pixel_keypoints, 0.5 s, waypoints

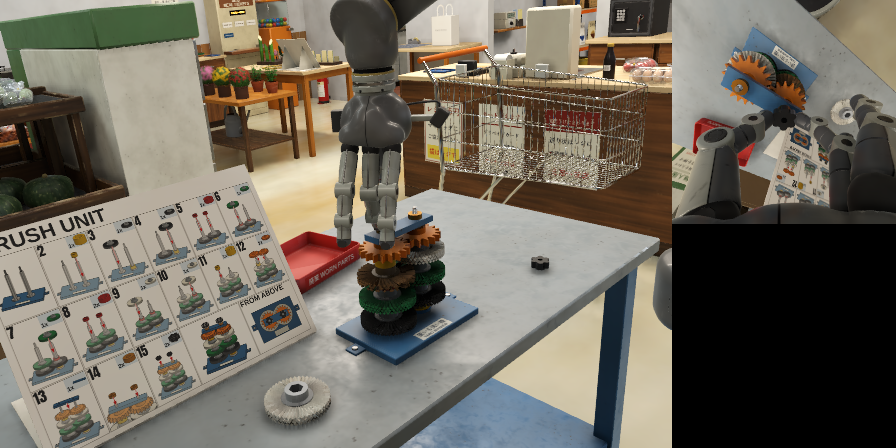R 68 -20 883, 9 93 35, -31 36 -88, 26, tips 0 -26 175, 30 95 177, 0 24 178, -30 95 176. Base. Camera 1306, -9 -93 -35

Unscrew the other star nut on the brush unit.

R539359500549468507540488493t500493500i500516490m500506500r500515492 B500500500
